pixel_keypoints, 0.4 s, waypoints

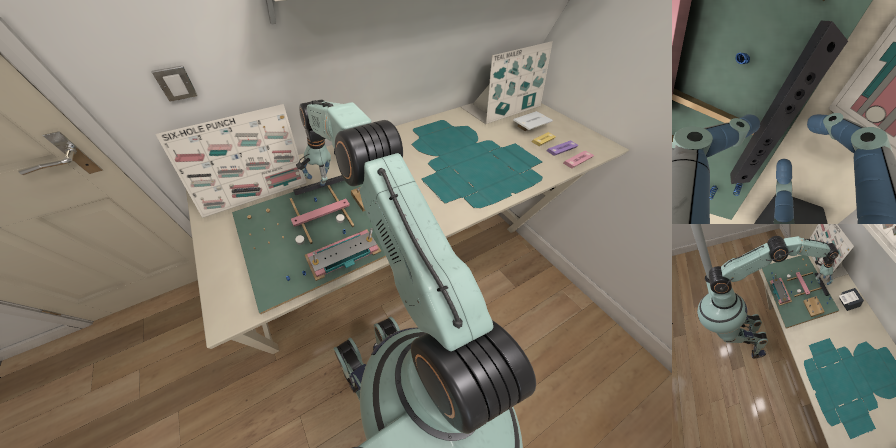R -67 -186 881, 0 57 82, -40 -75 52, 55, tips 0 -36 146, 31 18 147, -31 18 146. Base. Head -26 56. Camera 1469, 0 -56 -83

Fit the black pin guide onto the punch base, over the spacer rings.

R481400527487447522479425527t500500500i501500500m500500500 B500500500
